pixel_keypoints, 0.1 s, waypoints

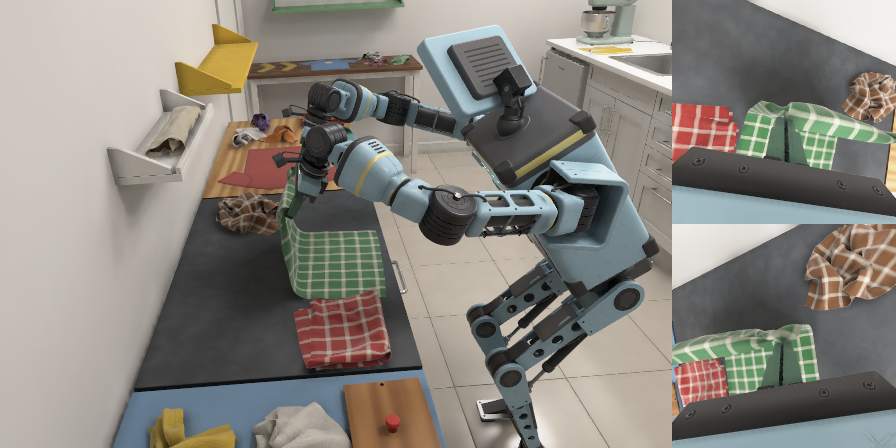R -106 -159 1547, -36 90 24, -5 -28 96, 2. L -103 -34 1310, -40 72 57, -3 -63 78, 2. Base. Camera 1600, -4 -88 -46

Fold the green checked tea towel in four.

R489362500479425504479424499 L490429498476485499476491504 B501500500
